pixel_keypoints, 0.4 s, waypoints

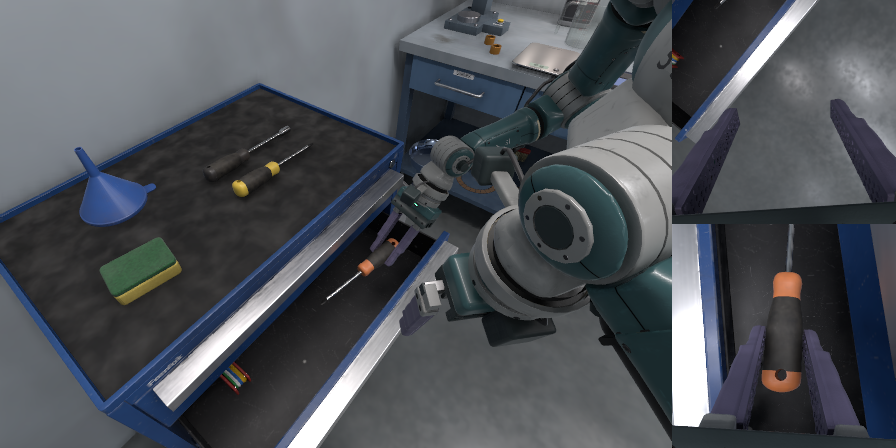R 96 59 709, -46 77 44, -65 -63 43, 32. L 118 97 358, -2 46 89, 99 -11 8, 80. Camera 724, -1 -67 -74

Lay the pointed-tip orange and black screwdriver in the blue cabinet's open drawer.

R576491540548562547541552527 L649623606
